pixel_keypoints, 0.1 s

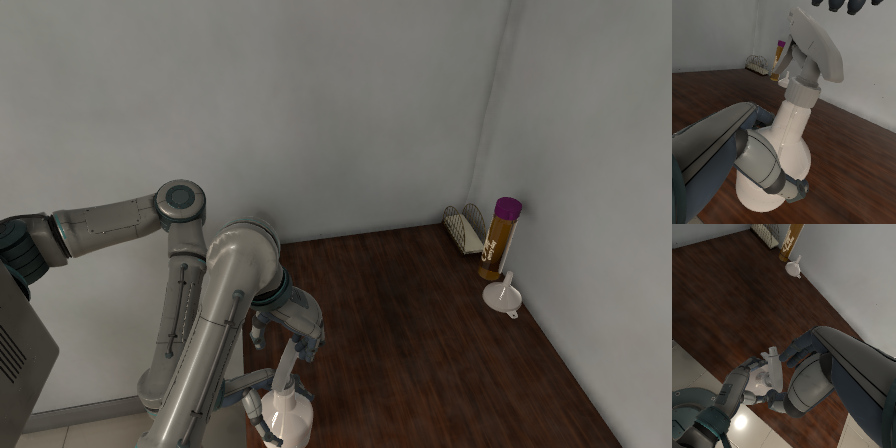R -86 180 680, -35 77 54, 88 6 48, 46, tips 15 17 122, 21 78 123, 3 78 123, -13 78 120, -27 80 107. L -77 341 782, 71 70 4, -52 56 -64, 76, tips 15 -1 122, 22 -91 122, 4 -93 124, -12 -93 121, -27 -89 104. Camera 868, -1 -78 -63

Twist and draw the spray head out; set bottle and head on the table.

R468593498425672504462671497t500501500i500499500r500500500l500500500 L402728481448815505466751500t496457492i498517501m502523497r501508501l501503501
